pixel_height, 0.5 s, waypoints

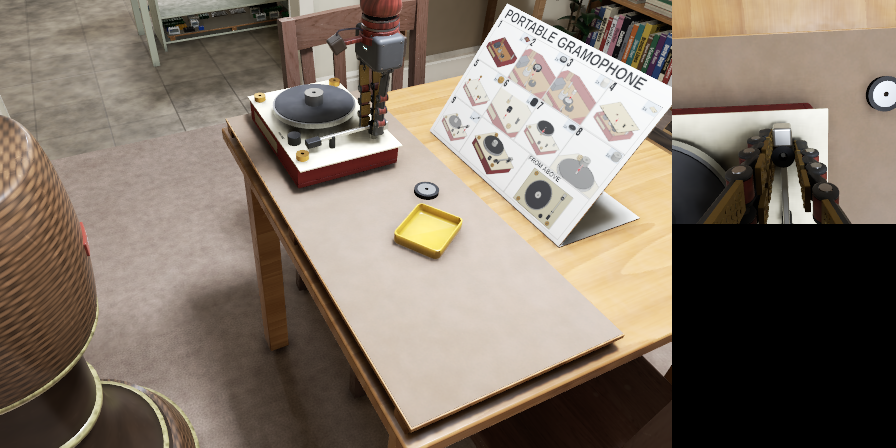R 74 539 925, 0 100 0, 41 0 -91, 20. Base. Camera 658, 0 65 76, 100 0 0

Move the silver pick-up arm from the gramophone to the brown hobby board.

R374105151500496500480 B500500500
